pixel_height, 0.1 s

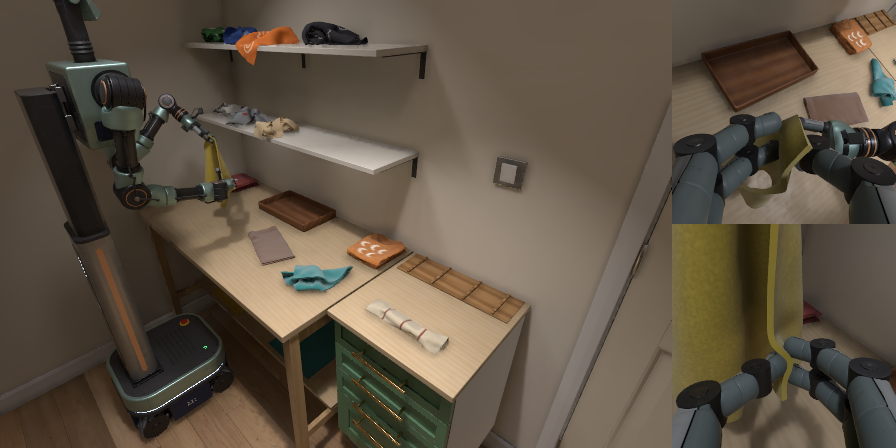R -522 636 1584, -17 26 95, 96 -17 21, 0, tips 0 -5 142, 12 8 145, -12 7 145. L -571 450 1636, 72 68 -14, 9 -30 -95, 0, tips 0 8 143, 12 -10 145, -12 -7 144. Base. Camera 816, -1 48 88, 100 3 0

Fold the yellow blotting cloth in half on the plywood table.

R225183180t500517490i500483492m500485493 L210140367500500500500t500481489i500517492m500514493 B500500500
